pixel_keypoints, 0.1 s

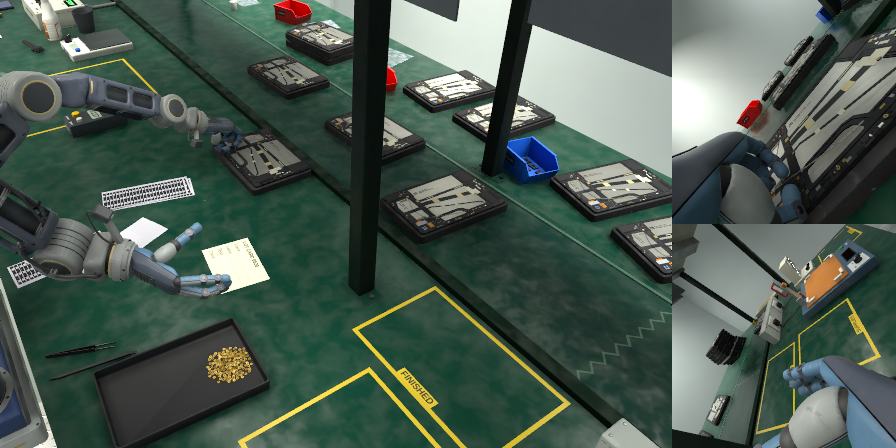R -197 47 922, 84 -37 40, 51 80 -32, 81, tips 13 -10 103, 18 89 104, 3 90 105, -11 90 102. L -281 -203 1593, 21 66 72, -78 56 -28, 4, tips 14 -29 89, 15 -53 92, 6 -36 62, -8 -34 55. Camera 849, 0 -79 -62

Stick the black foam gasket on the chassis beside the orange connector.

R300591500360505500388584500 L379325493390383493400373494t500505503i499501500m500500500r500500499
